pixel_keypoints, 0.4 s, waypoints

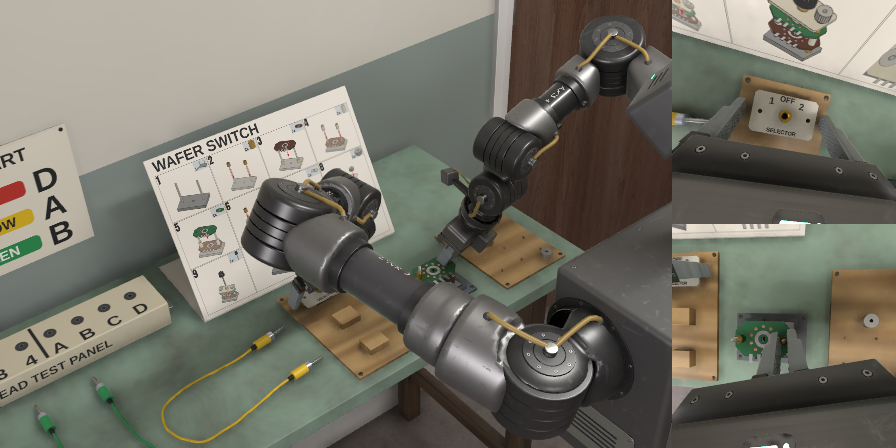R 198 55 1659, -30 55 78, 65 -49 59, 11. L -29 116 1671, -22 50 84, 81 -39 44, 100. Base. Camera 1120, -6 -80 -60

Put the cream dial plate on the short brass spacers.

R637489500606550501614539499 L497548500504578498460612503 B500500500
